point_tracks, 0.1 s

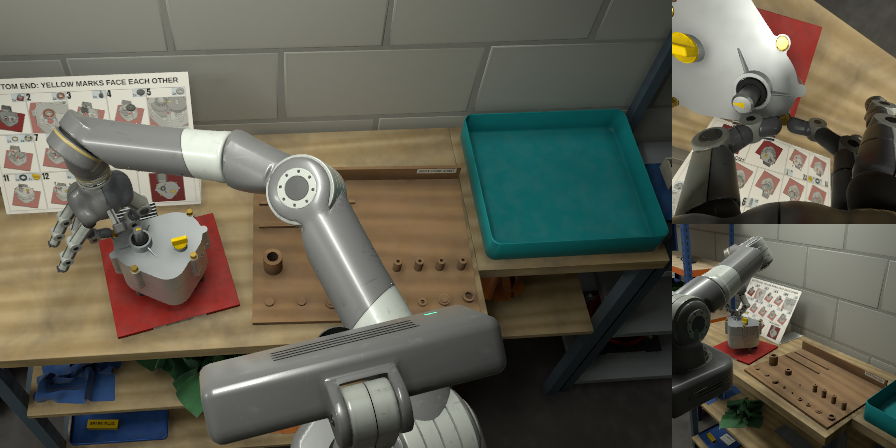R -425 15 1485, -4 54 84, -88 38 -29, 5, tips 0 -15 158, 30 110 168, 0 14 160, -30 108 170. Base. Camera 1441, 4 -54 -84
0: (100.4, 195.2, 1.385)
1: (119.9, 228.4, 1.489)
2: (107.1, 233.5, 1.482)
3: (0.000, -0.015, 0.158)
4: (0.030, 0.110, 0.168)
5: (0.000, 0.014, 0.160)
6: (-0.030, 0.108, 0.170)
base: (0.000, 0.000, 0.000)

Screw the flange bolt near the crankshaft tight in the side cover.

0: (100.6, 195.4, 1.385)
1: (119.8, 225.9, 1.493)
2: (107.6, 236.5, 1.479)
3: (0.000, -0.018, 0.158)
4: (0.030, 0.111, 0.168)
5: (0.000, 0.016, 0.160)
6: (-0.030, 0.109, 0.169)
